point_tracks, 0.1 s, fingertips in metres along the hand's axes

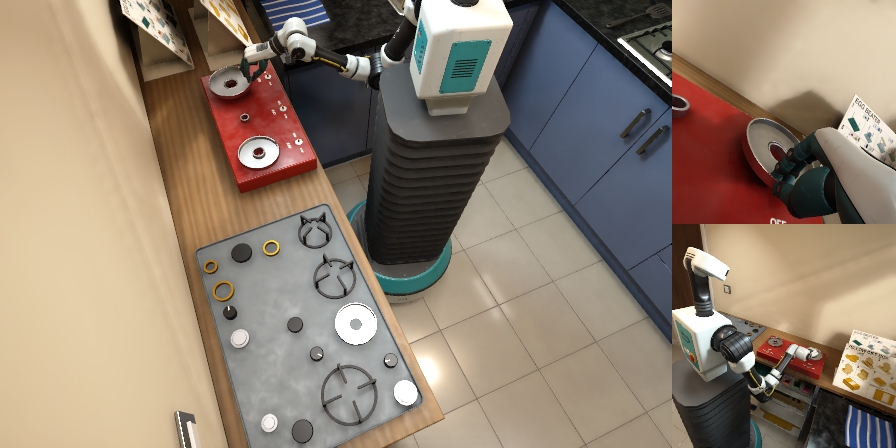R -292 -504 1391, -35 49 80, -93 -6 -37, 0, tips 15 42 123, 24 53 126, 7 54 125, -10 43 56, -22 42 51. Base. Camera 1975, 0 -49 -87
0: (257.4, 47.7, 1.295)
1: (253.4, 77.3, 1.395)
2: (247.6, 76.2, 1.387)
3 thumb: (0.015, 0.042, 0.123)
4 index: (0.024, 0.053, 0.126)
5 middle: (0.007, 0.054, 0.125)
6 ring: (-0.010, 0.043, 0.056)
7 little: (-0.022, 0.042, 0.051)
base: (0.000, 0.000, 0.000)

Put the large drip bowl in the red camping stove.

0: (257.9, 49.5, 1.301)
1: (253.8, 78.9, 1.400)
2: (248.0, 77.7, 1.393)
3 thumb: (0.023, 0.089, 0.088)
4 index: (0.016, 0.024, 0.109)
5 middle: (0.003, 0.026, 0.104)
7 little: (-0.021, 0.041, 0.051)
